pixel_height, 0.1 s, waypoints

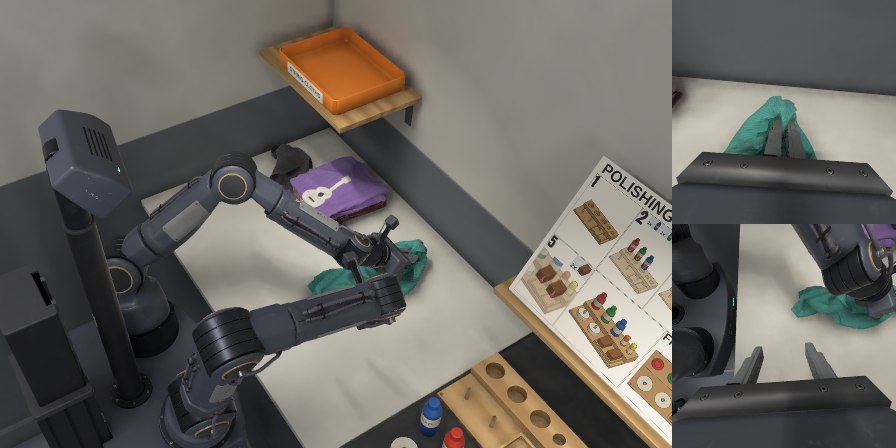R 44 1204 924, -31 82 48, 83 0 55, 60. L 223 1347 1206, 68 58 45, 55 0 -83, 6. Base. Camera 1404, 2 72 70, 100 -3 0

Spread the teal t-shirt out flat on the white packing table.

R340310200500500499500 L410255059500500500504 B500499500
